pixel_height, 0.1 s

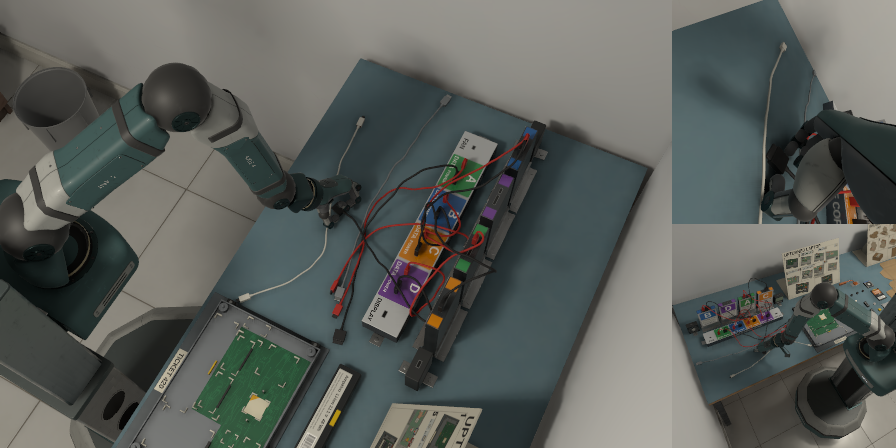R -85 1433 736, 24 94 -23, 70 0 72, 17, tips 17 24 107, 17 69 107, 6 44 74. Base. Camera 1431, -7 89 45, 100 7 0

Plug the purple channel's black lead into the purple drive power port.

R345214000500500500499t501502500i500498501m500500500 B500500500
